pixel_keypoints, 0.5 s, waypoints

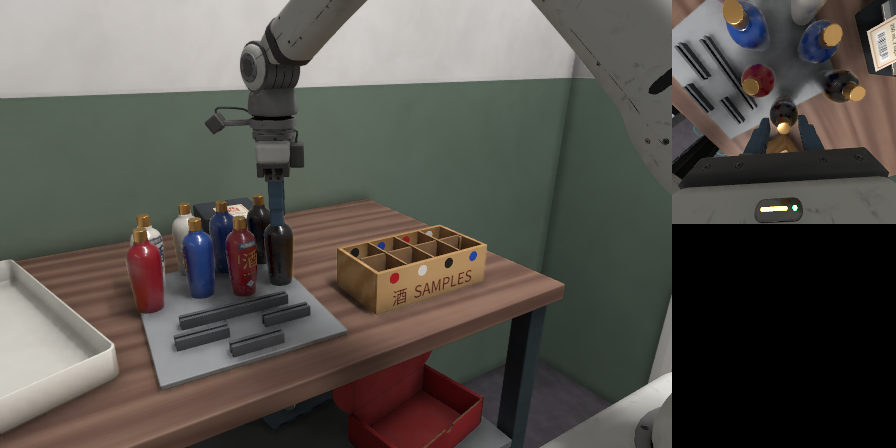R -94 -17 748, 1 94 34, -7 -33 94, 40. Base. Camera 363, 0 -94 -33

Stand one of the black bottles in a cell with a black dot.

R437372500440486526441481477 B500500500
